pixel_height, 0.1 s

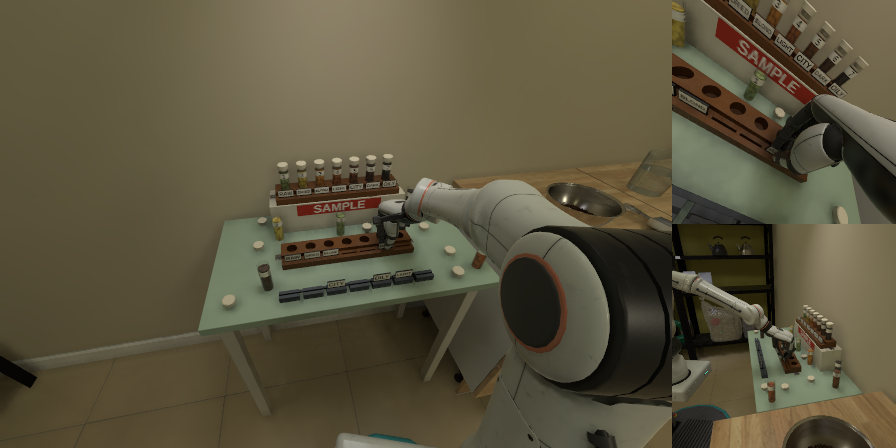R 161 561 622, -1 100 6, -17 -6 98, 2, tips 21 53 177, 34 75 178, 9 77 178, -15 61 79, -31 59 72. Base. Head 7 38. Camera 614, 0 62 78, 100 0 0

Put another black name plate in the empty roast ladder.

R385240052500500500505t500498499i500506500m500504500r501500501l500500500 B500500500
